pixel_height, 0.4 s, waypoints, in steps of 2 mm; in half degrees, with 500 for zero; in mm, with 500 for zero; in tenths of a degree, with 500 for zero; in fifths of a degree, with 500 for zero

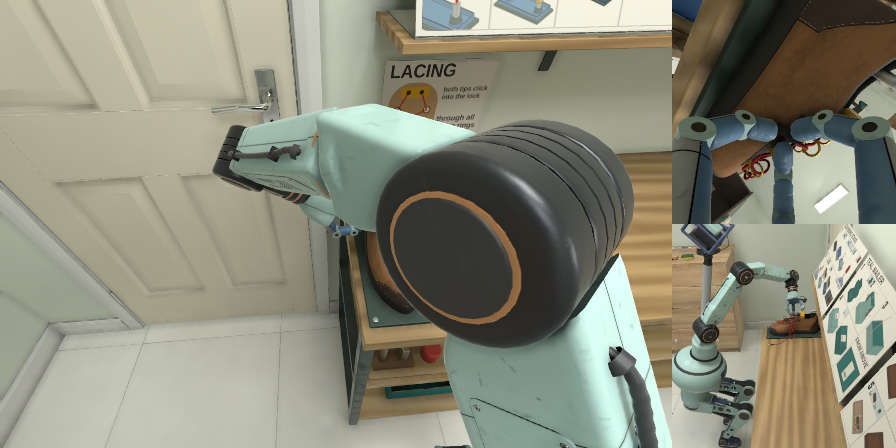R 66 396 396, 77 62 14, 60 -78 15, 15, tips 0 -15 133, 13 8 133, -13 7 132. Base. Head -5 46. Camera 1305, 0 72 70, 100 0 0

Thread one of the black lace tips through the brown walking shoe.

R370219455500500500491t500505500i496498500m504498500 B500500500 E499500
